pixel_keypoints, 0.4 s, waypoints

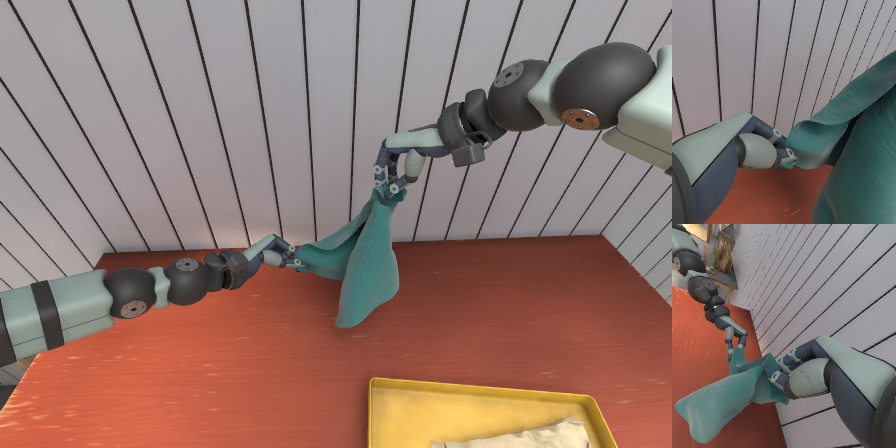R 77 -50 477, -24 76 61, -72 -56 41, 0, tips 18 35 103, 18 48 105, 6 45 104, -11 41 102. L -63 71 602, 87 35 34, -2 72 -69, 0, tips 12 -36 105, 18 -41 105, 4 -41 106, -11 -38 102. Base. Head -3 42. Camera 1542, 0 -74 -67

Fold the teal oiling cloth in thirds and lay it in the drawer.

R591342502561460506552449508t500534478i498477488m498490494r500501500 L395497430457549452458535453t507460473i497524486m501515491r500500500 B500500500 E499500
